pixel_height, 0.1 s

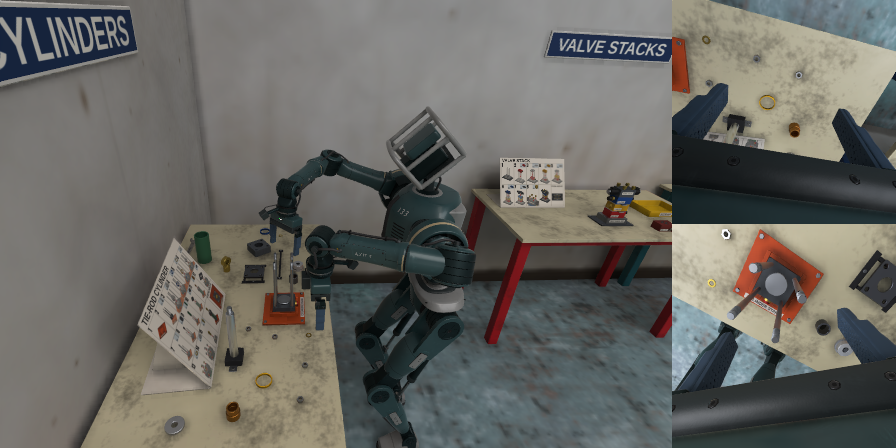R -143 705 1107, -6 100 -7, -76 0 65, 105. L -11 673 756, 0 100 0, 10 0 -100, 110. Base. Camera 967, 2 48 88, 100 -5 0

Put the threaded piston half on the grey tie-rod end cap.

R287236268489500509500 L318308294500500500500 B500500500
